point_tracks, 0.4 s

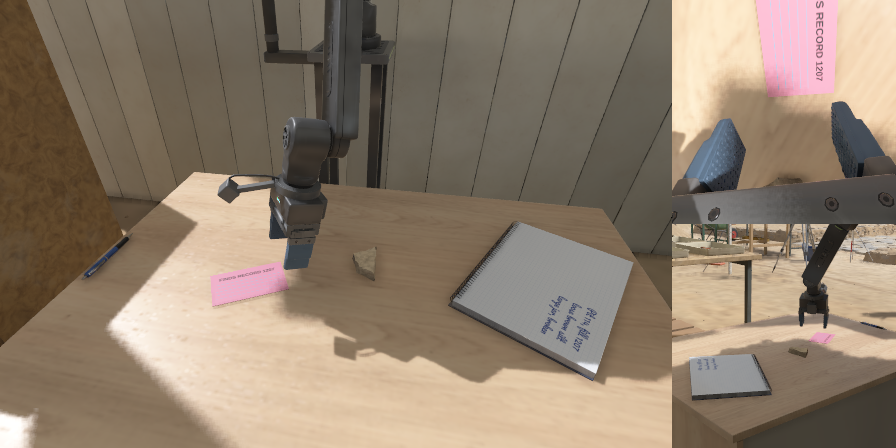R -78 36 627, -19 85 49, -40 -53 75, 75. Camera 465, -1 -82 -57
0: (297.9, 178.6, 0.568)
1: (296.6, 262.1, 0.591)
2: (279.1, 229.2, 0.663)

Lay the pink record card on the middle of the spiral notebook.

0: (292.0, 175.4, 0.564)
1: (294.1, 263.1, 0.581)
2: (274.0, 223.7, 0.667)
